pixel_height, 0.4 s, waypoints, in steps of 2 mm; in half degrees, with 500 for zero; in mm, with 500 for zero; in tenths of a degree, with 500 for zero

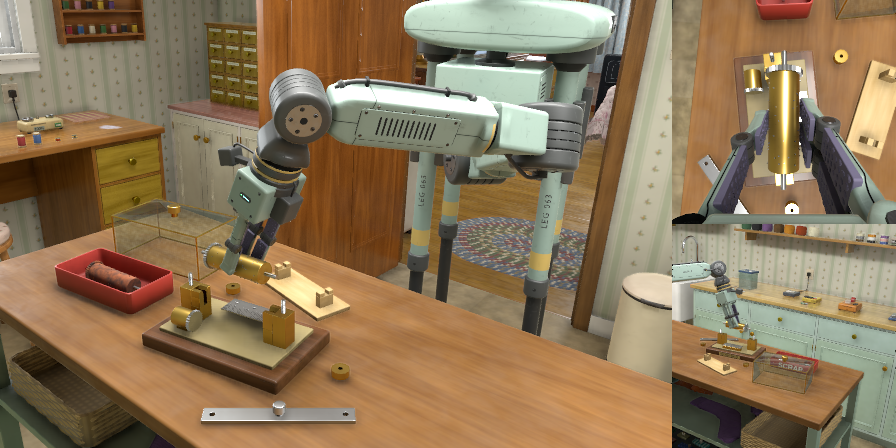R -125 347 759, -35 91 24, 56 0 83, 31. Base. Camera 1331, 1 36 93, 100 -2 0

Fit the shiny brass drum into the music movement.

R238275478500488500492
